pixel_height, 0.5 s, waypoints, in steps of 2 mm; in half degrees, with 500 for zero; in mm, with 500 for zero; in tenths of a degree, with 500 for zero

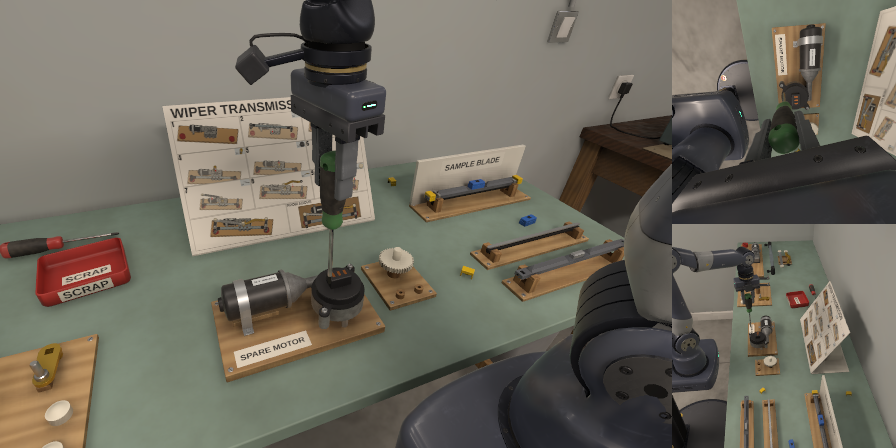R 5 212 403, 2 100 1, -58 0 81, 32. Base. Camera 1359, 2 56 83, 100 -4 0

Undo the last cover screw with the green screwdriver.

R330200562500522501491
